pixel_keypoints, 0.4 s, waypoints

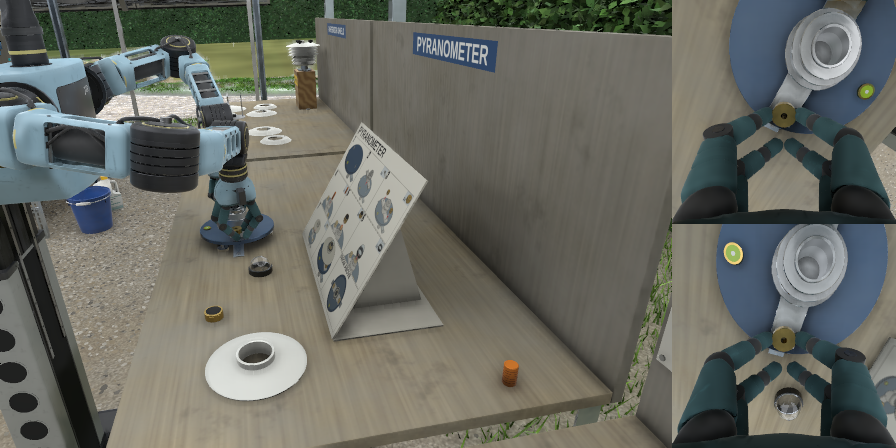R -218 16 1080, -2 86 51, 88 -22 42, 20, tips 19 -18 131, 19 18 131, -19 11 128, -19 -10 129. L -263 -45 1224, 11 95 30, -77 27 -57, 19, tips 19 18 131, 19 -18 131, -19 -9 128, -19 8 128. Base. Camera 498, -3 -91 -41

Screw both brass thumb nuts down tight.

R384437502390508513398511487t500516494i500476489m500485493r500515492 L402402501400470515408472489t500484493i500525488m500515493r500485493 B500500500
